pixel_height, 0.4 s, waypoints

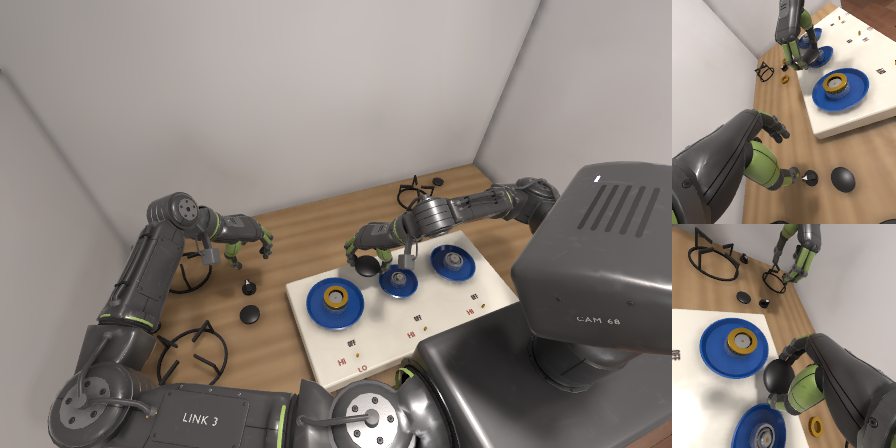R 97 651 458, 0 100 0, -92 0 40, 53, tips 15 13 124, 24 81 125, 6 81 125, -10 43 56, -22 42 51. L -170 622 448, 1 100 0, -81 1 -59, 47, tips 15 -16 124, 23 -78 126, 6 -78 125, -10 -40 66, -21 -39 60. Base. Camera 799, 3 74 67, 100 -3 0

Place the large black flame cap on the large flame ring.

R339285135500501501485t500515499i500493499m500492498r500500500l500500500 L251257177500501501501t500501500i500499500m500500500r500500500l500500500 B500500500
